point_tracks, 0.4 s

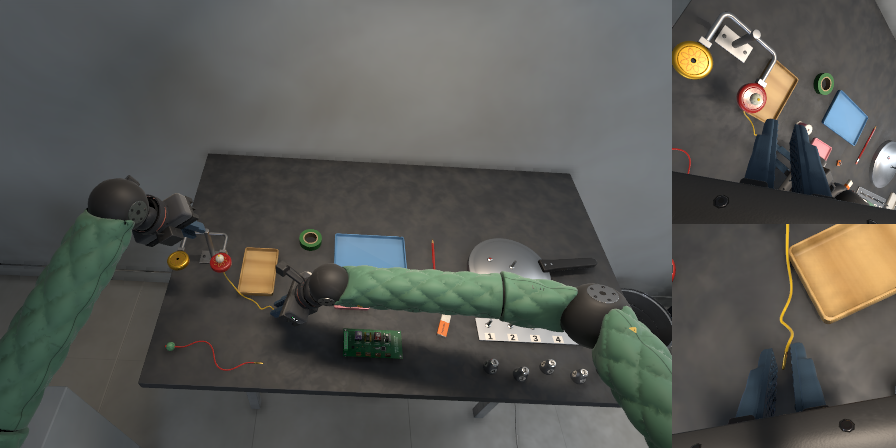R -140 205 1068, -61 38 70, 25 -74 62, 14. L -289 13 906, 29 20 94, 86 -49 -16, 13. Camera 995, 5 -63 -78
0: (304.9, 294.6, 0.984)
1: (274.5, 313.9, 1.057)
2: (279.2, 301.6, 1.078)
10: (154.6, 216.6, 0.793)
11: (200.3, 225.3, 0.903)
12: (187.3, 233.1, 0.908)

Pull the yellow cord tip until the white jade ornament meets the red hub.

0: (305.3, 292.5, 0.976)
1: (274.6, 312.0, 1.049)
2: (279.4, 299.7, 1.071)
10: (154.7, 216.6, 0.793)
11: (200.4, 225.3, 0.903)
12: (187.4, 233.1, 0.908)
